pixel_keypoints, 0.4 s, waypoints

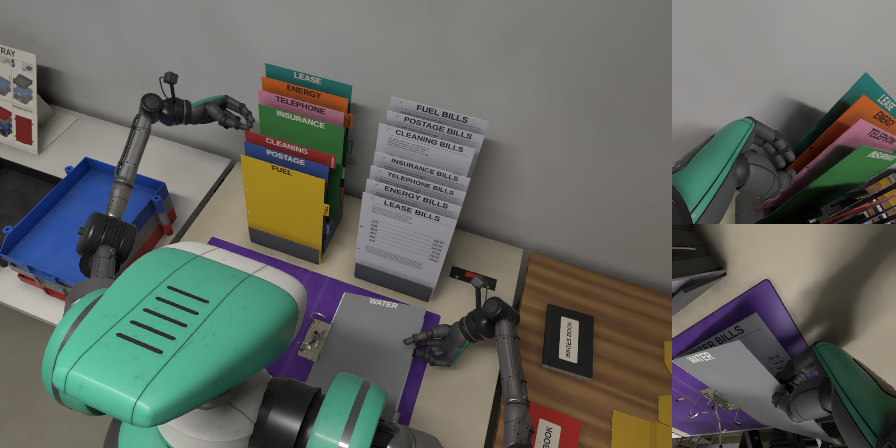R 169 273 1178, -98 14 11, 17 68 71, 0, tips 15 37 124, 24 50 125, 4 50 125, -10 40 59, -20 37 56. L -218 -244 1261, 86 51 5, -36 67 -65, 7, tips 15 -36 124, 24 -58 125, 6 -58 125, -10 -40 66, -21 -39 59. Base. Camera 1137, 2 -62 -78

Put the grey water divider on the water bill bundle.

R625671479572679506576687508t500498500i500505500m500505500r500500499l501500500 L368311500407355498414344502t500500500i500500500m500501500r500500500l500500500
